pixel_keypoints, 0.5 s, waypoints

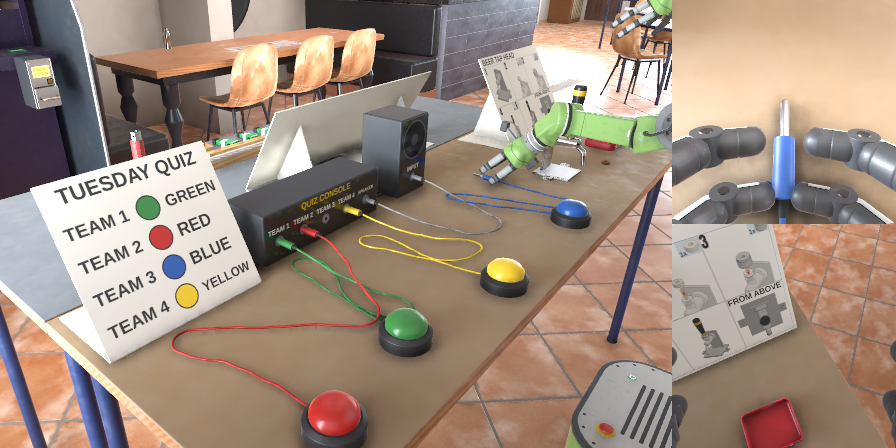R 892 -583 1610, -29 35 89, 91 -18 37, 126, tips 18 -74 147, 18 74 147, -18 74 147, -18 -74 147. L 416 -132 1466, -51 46 72, 66 -33 68, 20, tips 18 18 131, 18 -18 130, -18 -12 131, -18 12 132. Base. Camera 546, 0 -90 -44

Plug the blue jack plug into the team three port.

R830164500 L683376479652411482644418478t500500500i500500500m500511494r500489494 B500500500
